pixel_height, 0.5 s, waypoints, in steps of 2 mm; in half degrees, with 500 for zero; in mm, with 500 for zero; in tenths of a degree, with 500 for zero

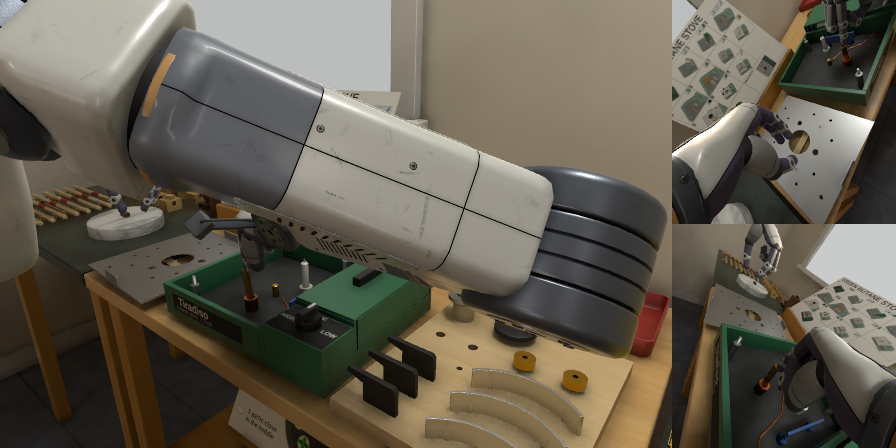R -144 310 667, -21 92 33, -32 -38 87, 0, tips 21 44 80, 16 54 126, 6 43 74, -10 40 67, -22 39 60. L -383 253 834, 1 100 0, -97 1 -25, 24, tips 15 -27 124, 24 -66 125, 7 -67 125, -10 -40 66, -21 -39 59. Base. Camera 1186, -1 34 94, 100 3 0

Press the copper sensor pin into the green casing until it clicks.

R250286422494500499500t500500500i503482493m500500500r500500501l500500500 L134204466500500500501t500500500i500500501m500500500r500500500l500500500 B500500500
